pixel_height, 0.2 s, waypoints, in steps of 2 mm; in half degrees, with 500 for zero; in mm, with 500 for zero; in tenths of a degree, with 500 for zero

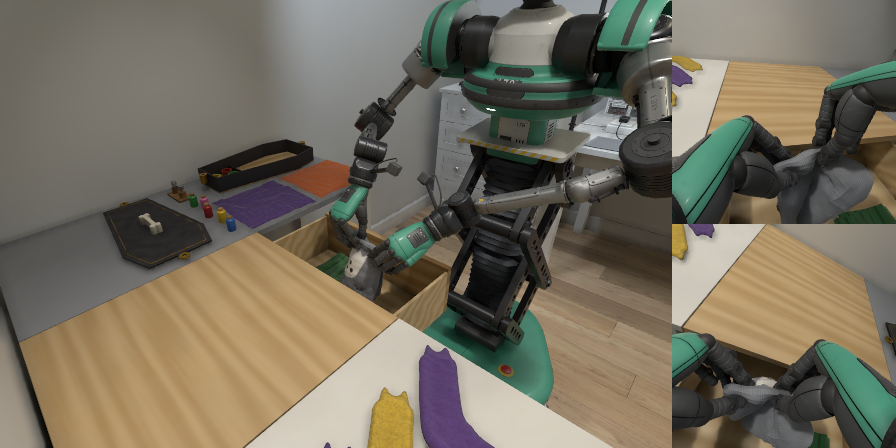R 28 500 775, 21 98 -7, -82 14 -55, 0, tips 14 36 126, 20 50 125, 4 51 125, -12 47 121, -28 49 109. L 70 516 745, -58 70 41, 65 9 75, 5, tips 15 -34 126, 22 -54 127, 4 -54 126, -12 -50 121, -28 -53 110. Base. Camera 1330, -2 50 87, 100 5 0

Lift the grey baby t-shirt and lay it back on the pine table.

R356242415t504527490i500486495m500495497r500500500l500501500 L375255407500501500495t500496499i499504499m500506499r500503500l501504500
